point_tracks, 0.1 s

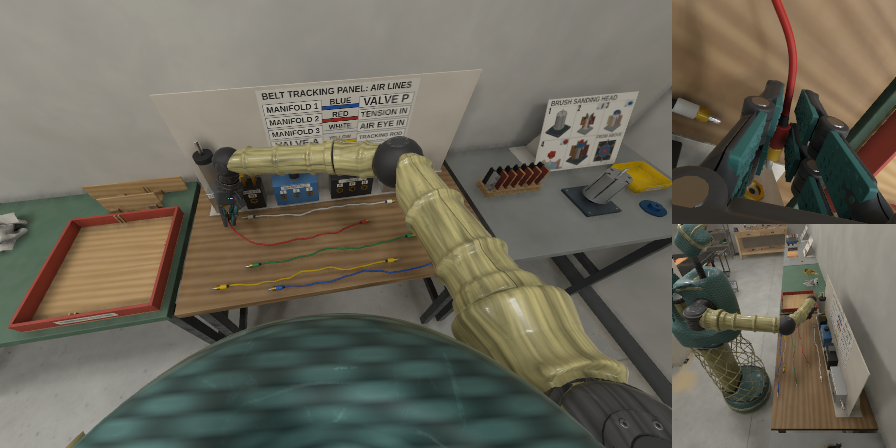R -378 -21 890, -28 69 67, -84 16 -52, 13. Base. Head -3 53. Camera 779, 0 -60 -80
0: (227.5, 190.8, 0.809)
1: (232.5, 216.4, 0.899)
2: (222.4, 217.8, 0.881)
base: (0.000, 0.000, 0.000)
head: (-0.049, 0.924)

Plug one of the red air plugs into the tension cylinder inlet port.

0: (225.8, 192.1, 0.819)
1: (226.7, 216.5, 0.906)
2: (220.6, 216.4, 0.897)
